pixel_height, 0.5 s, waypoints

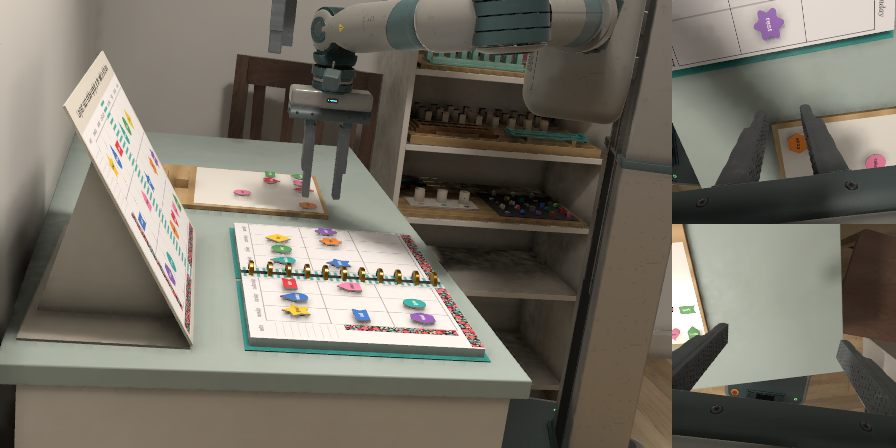R -83 247 2074, 0 100 0, 12 0 99, 128. L 23 421 1615, 0 100 -1, -99 0 -11, 39. Base. Camera 478, 3 28 96, 99 -11 0

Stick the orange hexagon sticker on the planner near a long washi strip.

R280042231500500500500 L308189041501501501500 B500500500
